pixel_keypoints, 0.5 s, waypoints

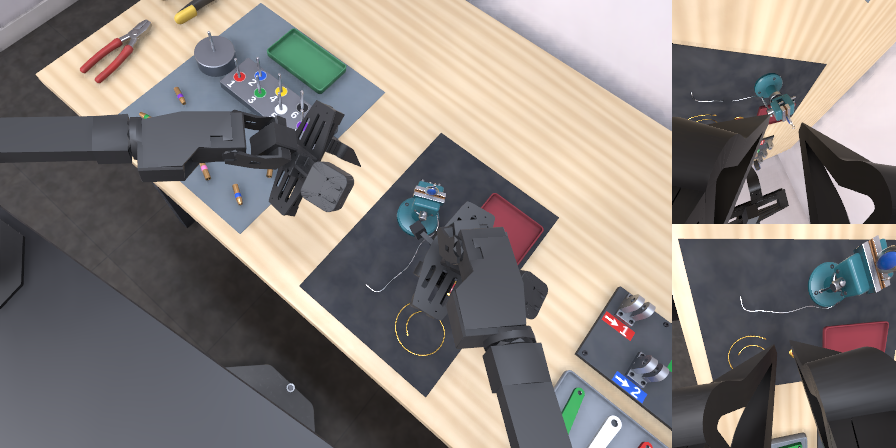R 140 61 675, -4 18 98, 50 -85 18, 14. L 20 -73 673, 68 12 73, 45 -85 -28, 29. Camera 771, 4 -37 -93

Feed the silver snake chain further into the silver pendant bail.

R559553567544599545554577549 L451395500
